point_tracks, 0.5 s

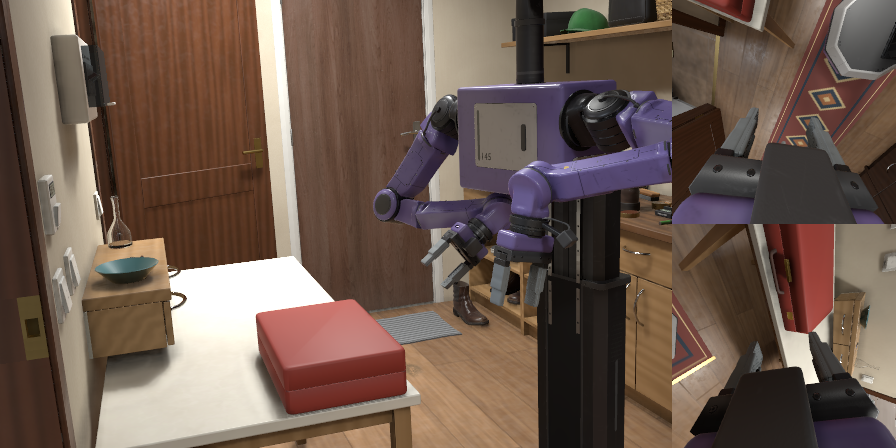R 239 114 1683, -72 69 -7, -64 -71 -30, 68. L 329 137 1311, -14 98 14, 90 7 44, 70. Base. Camera 619, -7 -98 -20
0: (472.2, 236.2, 1.692)
1: (447.4, 283.9, 1.696)
2: (425.0, 258.3, 1.670)
10: (525.5, 233.6, 1.294)
11: (532.9, 297.9, 1.330)
12: (494.4, 296.9, 1.291)
base: (0.000, 0.000, 0.000)

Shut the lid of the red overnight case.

0: (470.5, 236.8, 1.690)
1: (445.9, 284.6, 1.695)
2: (423.3, 259.2, 1.668)
10: (523.4, 235.1, 1.291)
11: (531.2, 299.3, 1.328)
12: (492.5, 298.7, 1.289)
base: (-0.011, 0.000, 0.000)
